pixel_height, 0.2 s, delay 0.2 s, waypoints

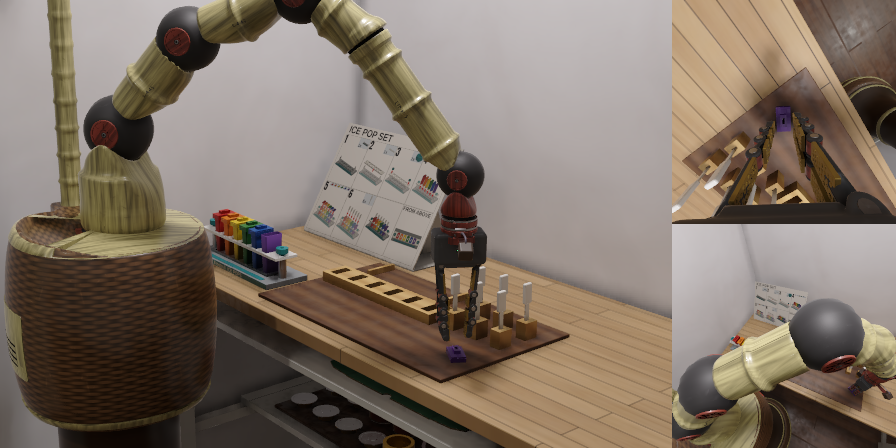R 215 698 1767, 1 100 0, -100 1 -8, 29. Base. Camera 767, 0 28 96, 100 0 0

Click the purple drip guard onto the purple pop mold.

R456339041500500500495 B500500500
